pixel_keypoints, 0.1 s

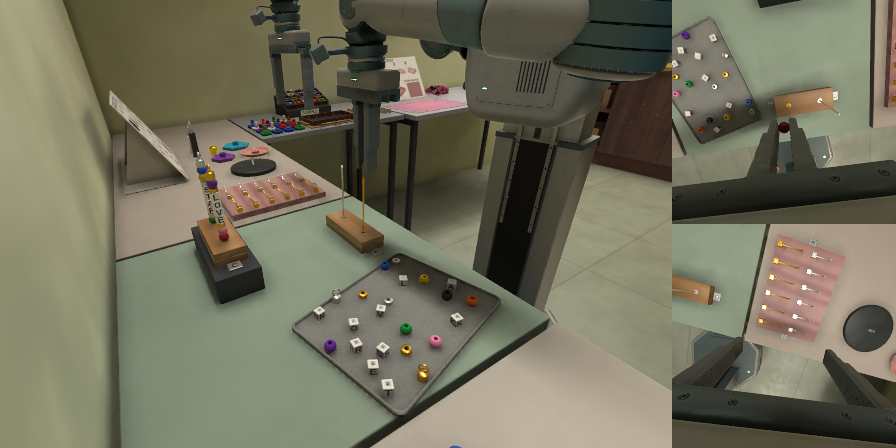R -112 -328 923, 4 88 47, -62 -35 70, 128. L 58 -117 660, 4 88 48, -49 -40 78, 17. Base. Camera 400, -4 -88 -47

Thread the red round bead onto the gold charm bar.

R453243499473321499444313499 L526314521522407516531413524 B500500500
